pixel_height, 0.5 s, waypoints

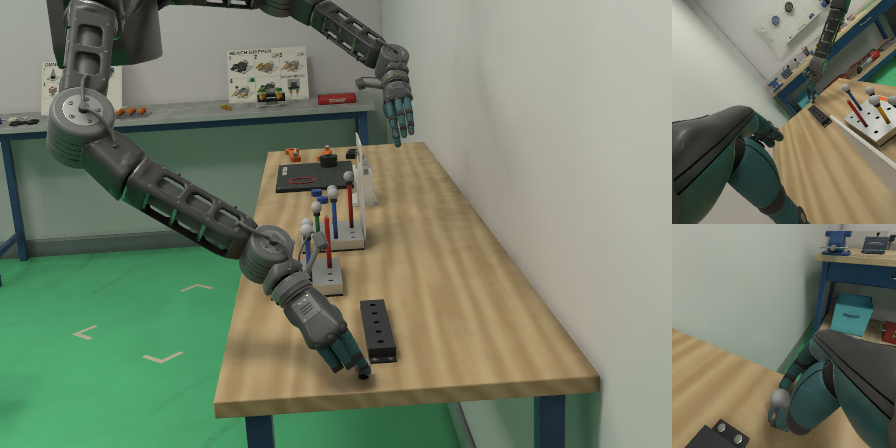R 5 559 1231, 52 84 13, 23 1 -97, 13, tips 16 26 124, 16 65 125, 7 43 74, -10 40 66. L 119 342 1937, 8 93 -35, 3 34 94, 96, tips 15 12 123, 21 -106 124, 4 -106 125, -13 -107 122. Camera 585, -2 27 96, 100 6 0

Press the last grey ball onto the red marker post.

R360362026500500500487t502527491i504472489m500500497r500500497 L397137243
